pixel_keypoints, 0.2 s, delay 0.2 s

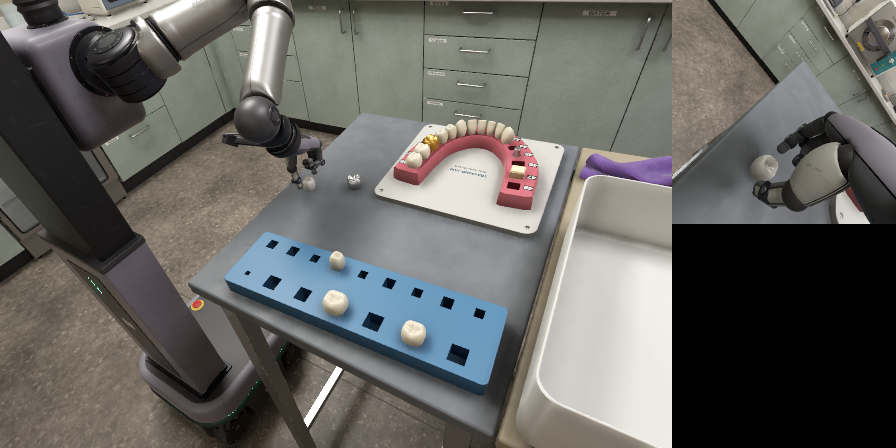R -58 -95 780, 13 73 67, 52 -63 58, 23, tips 13 14 104, 13 64 106, 5 36 62, -9 34 55. Base. Camera 477, -13 -73 -67

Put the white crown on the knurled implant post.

R460357515466445513477427513t500499500i500500500m500500500r500500500 B500500500
